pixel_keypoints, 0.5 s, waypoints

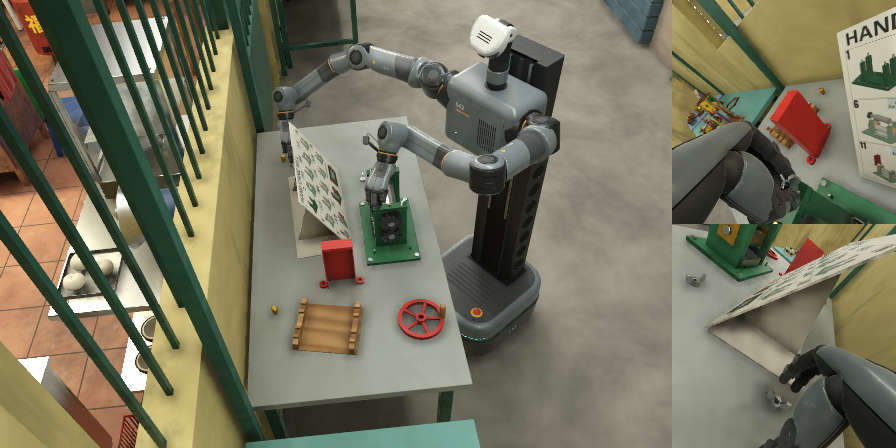R -162 -280 2331, 9 68 73, 3 73 -69, 72, tips 17 2 124, 28 90 125, 6 91 125, -13 40 66. L 128 -71 1871, 11 71 70, 45 -66 60, 8, tips 17 -32 123, 24 -57 125, 6 -56 124, -14 -43 56. Base. Camera 1547, -9 -68 -73

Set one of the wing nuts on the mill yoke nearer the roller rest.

R454356500458382498458403501t500500500i500500500m500500500r500500500 L537425502540465500538470503t502481494i499509497m500507497r500500500 B500500500
